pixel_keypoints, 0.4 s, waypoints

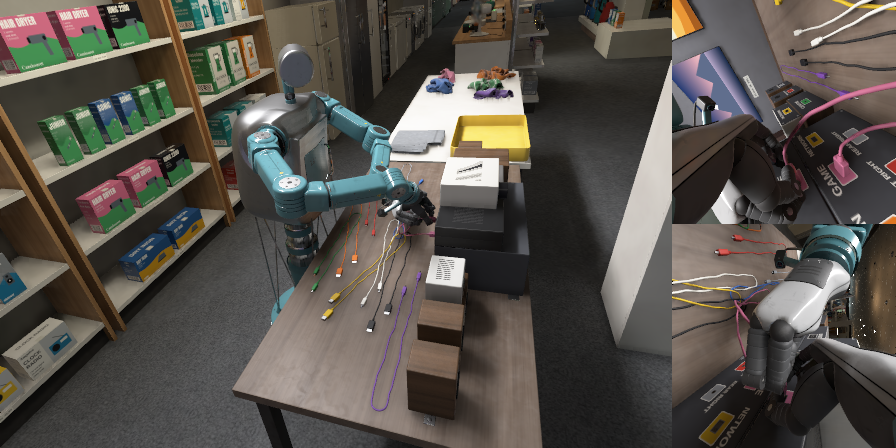R 302 -12 1209, 65 72 22, 26 -49 83, 6, tips 21 31 107, 18 60 108, 6 45 62. L 273 -13 1212, 90 40 -19, 39 -53 76, 4, tips 18 -31 107, 18 -57 108, 6 -44 74. Base. Camera 830, -12 -84 -52

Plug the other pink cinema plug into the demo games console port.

R575450499598495502599491495t499527481i506474479m500500500 L553471498590491496588495501t500494500i501506500m500500500 B500500500
